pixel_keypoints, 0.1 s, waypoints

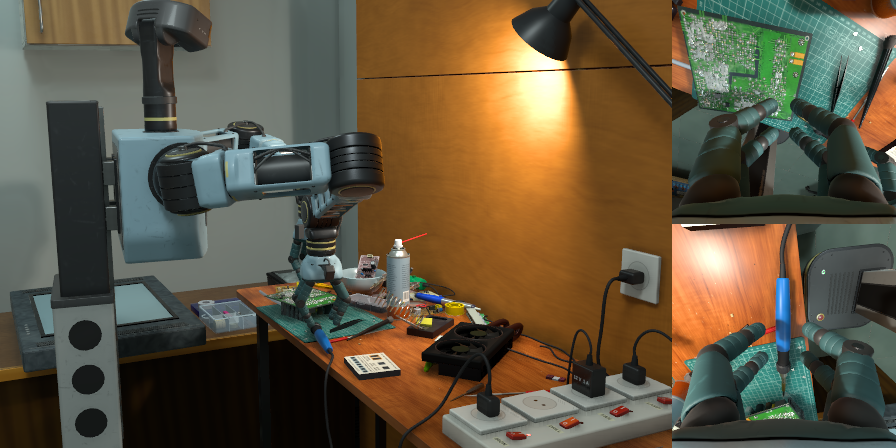R -29 192 1567, 1 99 17, -97 5 -23, 37, tips 19 -27 131, 19 27 131, -19 27 131, -19 -27 131. L -53 117 1729, 1 98 17, 76 10 -64, 12, tips 19 14 131, 19 -14 131, -19 -14 131, -19 14 131. Base. Camera 517, -1 -98 -17

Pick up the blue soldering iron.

R484581504500664505470667504t500500500i500500500m500500500r500500500 L475497500480577501472574498t500500500i500500500m500500501r500500501 B500500500
